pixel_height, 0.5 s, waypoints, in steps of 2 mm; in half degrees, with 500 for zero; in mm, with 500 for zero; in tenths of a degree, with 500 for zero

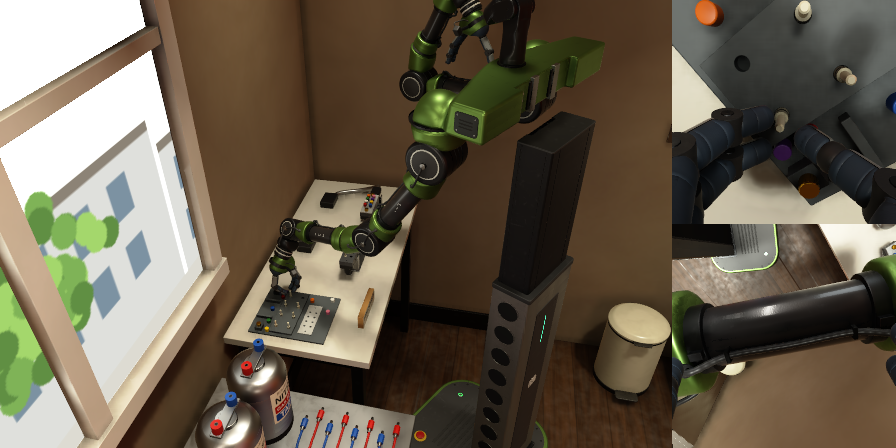R 372 635 1704, 0 100 0, -71 0 71, 126, tips 0 -75 146, 12 74 147, -12 74 147. L -239 1365 1548, 9 100 -2, -84 7 -53, 13, tips 0 15 145, 12 -15 146, -12 -14 146. Base. Camera 2261, -3 58 82, 100 5 0

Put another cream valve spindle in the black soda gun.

R470062813 L287289447501500500491t500496500i500506500m500505500 B500500500
